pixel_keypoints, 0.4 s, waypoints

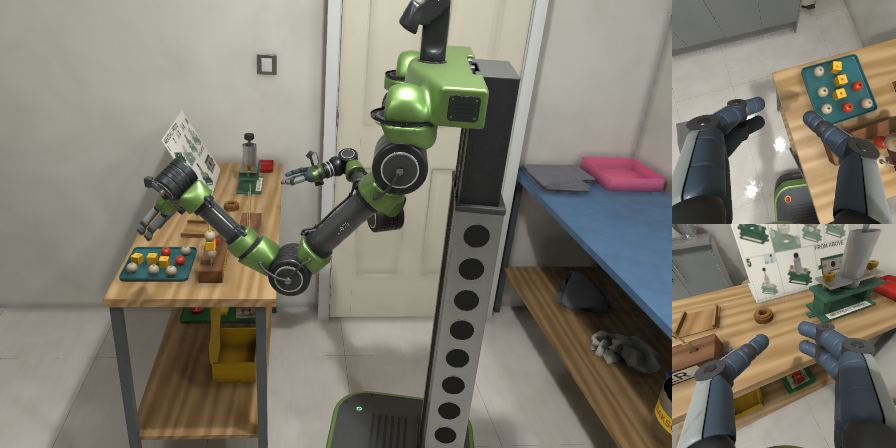R -178 -165 2177, -91 16 38, 29 -40 87, 32, tips 0 -26 146, 12 24 147, -12 24 147. L -475 12 1524, -58 64 51, 31 -40 86, 42, tips 0 30 145, 12 -29 147, -12 -29 147. Base. Camera 904, 4 -91 -42

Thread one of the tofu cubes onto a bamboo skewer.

R480424505449437505454430505t500500500i500500500m500500500 L339457506327495508311511503t500500501i500499500m500499500 B516409479
